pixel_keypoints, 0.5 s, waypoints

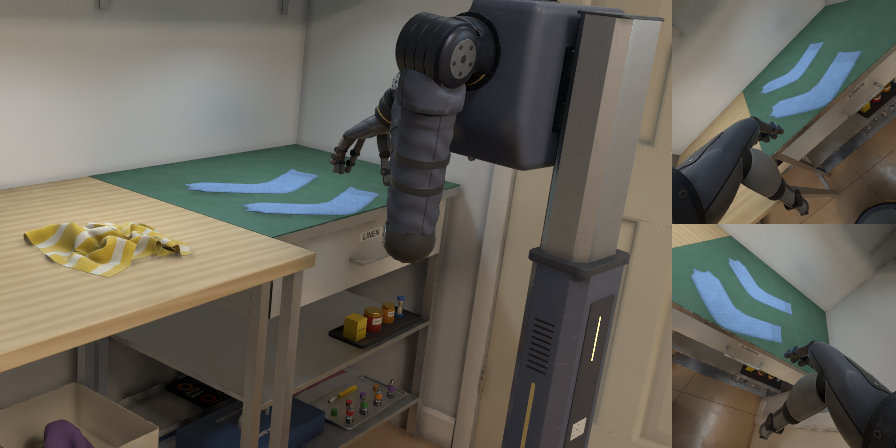R 266 -170 1975, -9 95 28, -70 -27 67, 96, tips 15 -12 123, 21 106 124, 4 106 125, -13 107 122, -28 104 102. L 62 -103 1756, -10 95 28, 70 27 -67, 96, tips 15 12 123, 21 -106 124, 4 -106 125, -13 -107 122, -28 -104 102. Base. Camera 1336, 9 -95 -28

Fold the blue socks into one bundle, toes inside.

R620312500 L535338500 B580498475
